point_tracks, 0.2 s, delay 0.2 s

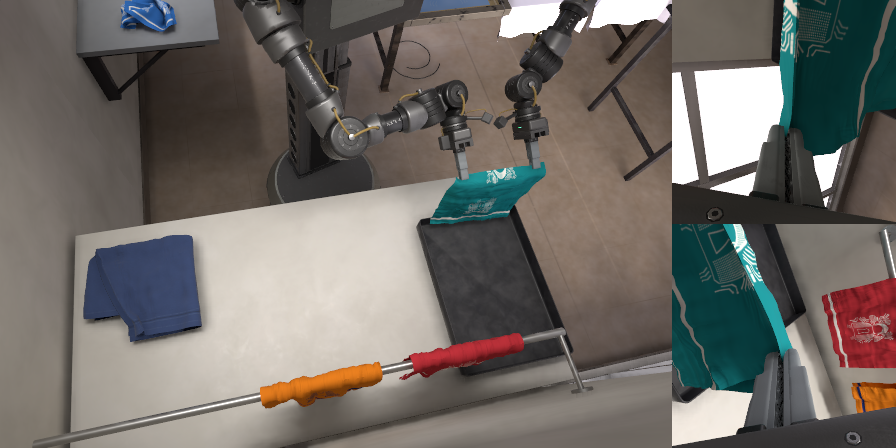R 340 -130 1169, 23 96 16, 2 16 -99, 2. L 543 -164 1199, 23 96 16, -2 -16 99, 2. Base. Camera 2089, 7 -40 -91
0: (454.3, 129.3, 1.150)
1: (461.3, 173.9, 1.180)
2: (463.8, 174.3, 1.158)
10: (527.0, 119.3, 1.179)
11: (531.9, 163.0, 1.210)
12: (535.7, 163.3, 1.188)
base: (0.000, 0.000, 0.000)

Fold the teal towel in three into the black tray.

0: (453.8, 121.2, 1.152)
1: (461.7, 166.3, 1.172)
2: (464.3, 165.8, 1.149)
10: (526.0, 111.5, 1.181)
11: (532.8, 155.6, 1.200)
12: (536.2, 155.0, 1.180)
